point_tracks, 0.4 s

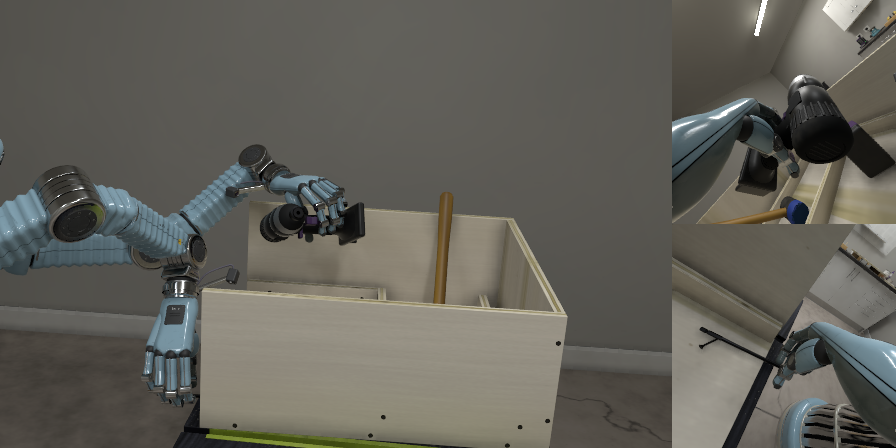R -261 291 1566, 10 87 49, -9 50 -86, 25, tips 16 69 127, 25 110 127, 6 110 127, -11 110 123, -28 113 106. L -35 11 1747, 33 94 -6, -53 24 81, 50, tips 17 -49 129, 24 -111 128, 7 -119 129, -12 -125 123, -27 -119 107. Camera 766, 6 -96 -28
0: (175.4, 332.7, 1.508)
1: (190.9, 379.1, 1.585)
2: (185.0, 395.6, 1.547)
3: (0.016, 0.069, 0.127)
4: (0.025, 0.110, 0.127)
5: (0.006, 0.110, 0.127)
6: (-0.011, 0.110, 0.123)
7: (-0.028, 0.113, 0.106)
10: (297.3, 172.0, 1.754)
11: (308.5, 232.9, 1.775)
12: (326.5, 224.5, 1.718)
13: (0.017, -0.049, 0.129)
14: (0.024, -0.111, 0.128)
15: (0.007, -0.119, 0.129)
16: (-0.012, -0.125, 0.123)
17: (-0.027, -0.119, 0.107)

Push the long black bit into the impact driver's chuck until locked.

0: (176.7, 329.1, 1.519)
1: (192.2, 375.3, 1.596)
2: (186.4, 391.7, 1.558)
4: (0.024, 0.110, 0.127)
10: (296.8, 170.1, 1.754)
11: (309.5, 230.3, 1.768)
12: (323.7, 223.7, 1.724)
13: (0.016, -0.061, 0.128)
14: (0.024, -0.106, 0.126)
15: (0.006, -0.110, 0.125)
16: (-0.012, -0.121, 0.124)
17: (-0.026, -0.116, 0.108)
